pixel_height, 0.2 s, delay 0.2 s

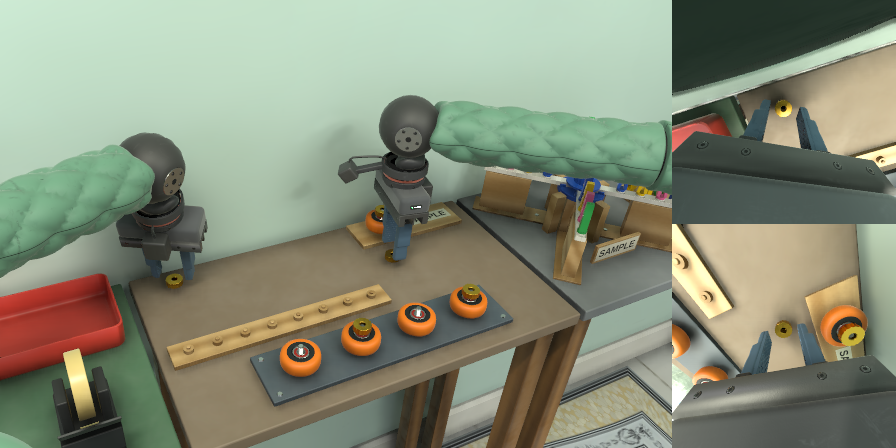R 129 633 853, 0 100 0, -29 0 96, 38. L -207 633 765, 1 97 24, 100 0 -5, 38. Camera 667, 3 57 82, 100 -6 0

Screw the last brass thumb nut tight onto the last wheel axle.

R393249022500499500500 L172275022
